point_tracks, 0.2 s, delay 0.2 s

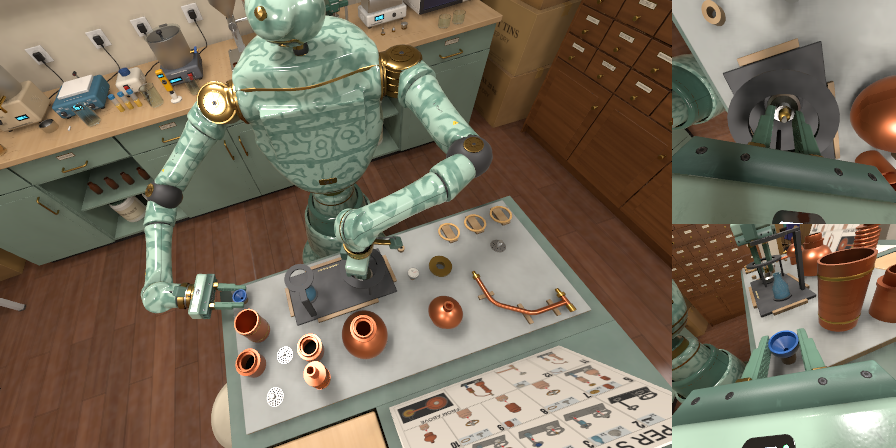R -262 199 826, 99 5 15, 4 83 -55, 37. L 70 122 801, 13 55 82, -22 83 -52, 26. Base. Camera 804, -13 -55 -83
0: (193.4, 294.9, 0.808)
1: (241.0, 285.8, 0.842)
2: (238.2, 305.8, 0.810)
10: (358.2, 247.1, 0.703)
11: (359.9, 276.9, 0.790)
12: (362.8, 261.3, 0.813)
base: (0.000, 0.000, 0.000)

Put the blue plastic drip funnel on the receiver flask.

0: (188.5, 287.1, 0.787)
1: (237.4, 280.3, 0.816)
2: (234.5, 297.4, 0.790)
10: (357.4, 240.7, 0.679)
11: (359.2, 272.1, 0.766)
12: (362.2, 256.3, 0.789)
